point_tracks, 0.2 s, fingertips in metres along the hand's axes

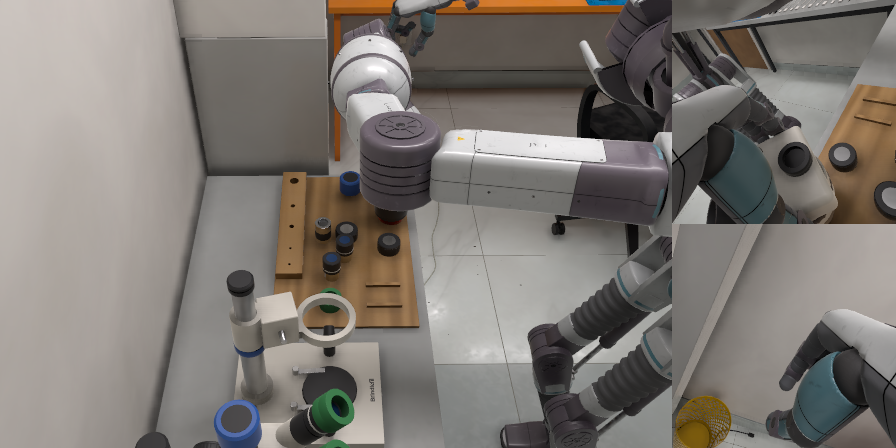R 166 -436 1635, -17 68 71, -97 -24 -1, 15, tips 22 33 154, 23 83 155, 9 55 93. L 123 -120 1391, -9 78 62, -78 -44 44, 93, tips 24 -2 154, 34 -116 154, 9 -115 154. Base. Camera 1893, 0 -71 -70
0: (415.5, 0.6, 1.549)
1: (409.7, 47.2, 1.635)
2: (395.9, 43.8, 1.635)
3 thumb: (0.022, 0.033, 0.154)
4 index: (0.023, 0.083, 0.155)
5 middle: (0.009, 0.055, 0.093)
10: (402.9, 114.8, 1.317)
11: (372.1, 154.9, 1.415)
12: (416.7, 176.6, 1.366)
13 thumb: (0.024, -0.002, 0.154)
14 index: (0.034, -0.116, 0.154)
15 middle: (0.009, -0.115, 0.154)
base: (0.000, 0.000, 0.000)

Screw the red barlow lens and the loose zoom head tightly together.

0: (415.1, 0.8, 1.550)
1: (409.3, 47.4, 1.636)
2: (395.5, 44.0, 1.636)
3 thumb: (0.021, 0.033, 0.154)
10: (406.7, 119.0, 1.316)
11: (382.6, 153.2, 1.426)
12: (405.4, 181.4, 1.364)
13 thumb: (0.023, -0.044, 0.151)
14 index: (0.033, -0.094, 0.155)
15 middle: (0.008, -0.094, 0.152)
